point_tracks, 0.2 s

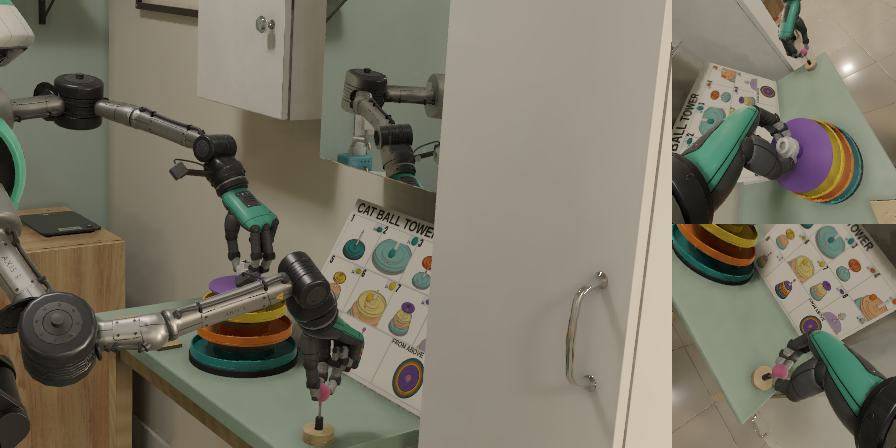R -23 242 1584, -6 97 23, 43 -19 88, 18, tips 14 29 124, 23 62 125, 6 62 125, -10 43 56, -22 41 51. L -158 76 1877, -5 97 25, -74 -21 64, 27, tips 16 -25 124, 23 -67 125, 6 -67 125, -10 -42 56, -22 -42 51. Base. Camera 696, 5 -97 -24
0: (324.2, 309.1, 1.555)
1: (314.1, 390.1, 1.567)
2: (325.4, 381.9, 1.600)
3: (0.014, 0.029, 0.124)
4: (0.023, 0.062, 0.125)
5: (0.006, 0.062, 0.125)
6: (-0.010, 0.043, 0.056)
7: (-0.022, 0.041, 0.051)
10: (247.2, 200.1, 1.847)
11: (236.1, 263.3, 1.892)
12: (254.5, 269.4, 1.862)
13: (0.016, -0.025, 0.124)
14: (0.023, -0.067, 0.125)
15: (0.006, -0.067, 0.125)
16: (-0.010, -0.042, 0.056)
17: (-0.022, -0.042, 0.051)
base: (0.000, 0.000, 0.000)

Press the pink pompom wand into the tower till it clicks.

0: (324.2, 309.1, 1.556)
1: (316.4, 388.5, 1.573)
2: (323.3, 383.5, 1.594)
3: (0.016, 0.053, 0.116)
4: (0.022, 0.051, 0.122)
5: (0.006, 0.049, 0.120)
6: (-0.010, 0.043, 0.055)
7: (-0.021, 0.041, 0.052)
10: (247.6, 200.4, 1.847)
11: (242.8, 264.0, 1.891)
12: (249.2, 269.1, 1.863)
13: (0.015, -0.033, 0.122)
14: (0.023, -0.063, 0.124)
15: (0.006, -0.063, 0.124)
16: (-0.010, -0.044, 0.056)
17: (-0.021, -0.041, 0.052)
